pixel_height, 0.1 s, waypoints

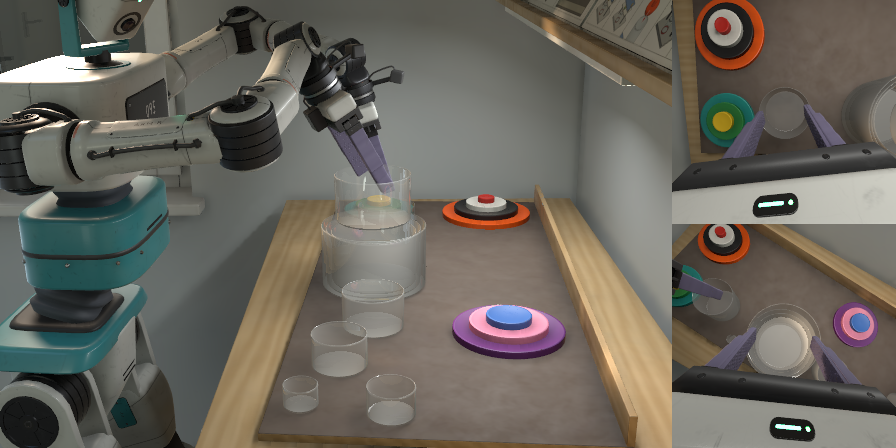R 52 391 1430, 46 87 16, 33 0 -94, 101. L 89 470 1671, 29 96 1, 3 0 -100, 73. Base. Camera 603, -1 32 95, 100 2 0

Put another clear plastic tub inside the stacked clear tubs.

R371185192500500500503 L385180133500501499500 B500500500
